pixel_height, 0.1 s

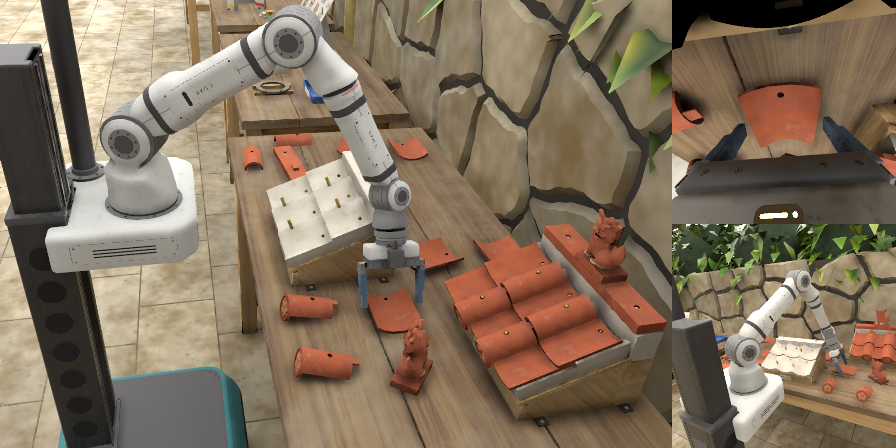R 155 844 1064, 7 92 -38, 98 1 20, 110. Base. Camera 880, 2 53 85, 100 -4 0

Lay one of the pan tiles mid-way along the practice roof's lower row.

R391299035500500500476 B500500500
